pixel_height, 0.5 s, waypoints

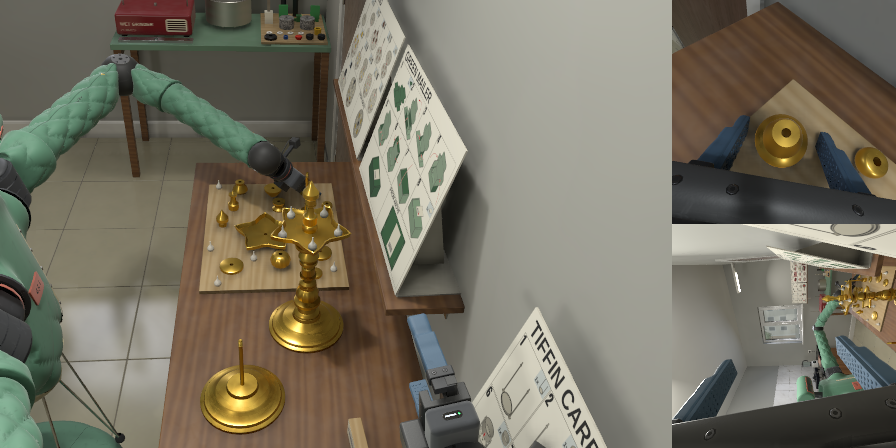R 123 553 498, -20 -7 98, 14 99 10, 110. L -25 1059 1602, 56 70 44, 62 0 -79, 74. Camera 1087, 3 59 80, 100 -5 0

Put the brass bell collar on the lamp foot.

R419360534499499500500 L307187027500500501446
